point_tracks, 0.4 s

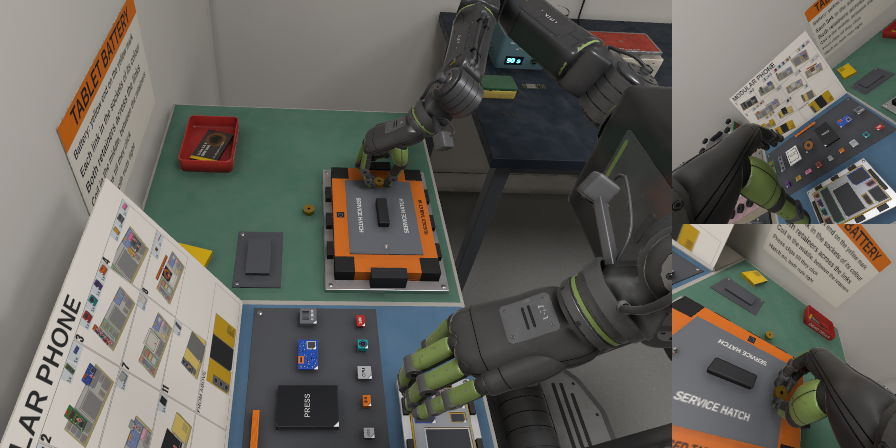R 82 -83 1007, -6 69 72, -99 -13 5, 12, tips 15 33 124, 24 59 125, 6 59 124, -10 43 56, -22 42 51. L 128 146 510, -7 68 73, 100 2 7, 96, tips 15 12 123, 21 -106 124, 4 -106 125, -13 -107 122, -28 -104 102. Base. Camera 710, 7 -68 -73
0: (386.7, 127.2, 0.921)
1: (387.0, 180.4, 1.007)
2: (370.2, 178.2, 1.008)
3: (0.015, 0.033, 0.124)
4: (0.024, 0.059, 0.125)
5: (0.006, 0.059, 0.124)
6: (-0.010, 0.043, 0.056)
7: (-0.022, 0.042, 0.051)
10: (506.7, 303.3, 0.423)
11: (527.8, 375.2, 0.514)
12: (409.2, 375.1, 0.506)
13: (0.015, 0.012, 0.123)
14: (0.021, -0.106, 0.124)
15: (0.004, -0.106, 0.125)
16: (-0.013, -0.107, 0.122)
17: (-0.028, -0.104, 0.102)
base: (0.000, 0.000, 0.000)

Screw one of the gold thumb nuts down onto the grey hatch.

0: (386.5, 127.9, 0.923)
1: (381.2, 183.0, 1.003)
2: (375.6, 176.6, 1.015)
3: (0.018, 0.052, 0.118)
4: (0.022, 0.050, 0.121)
5: (0.006, 0.053, 0.122)
7: (-0.021, 0.041, 0.052)
10: (505.8, 304.7, 0.423)
11: (527.1, 376.3, 0.514)
12: (408.4, 376.3, 0.506)
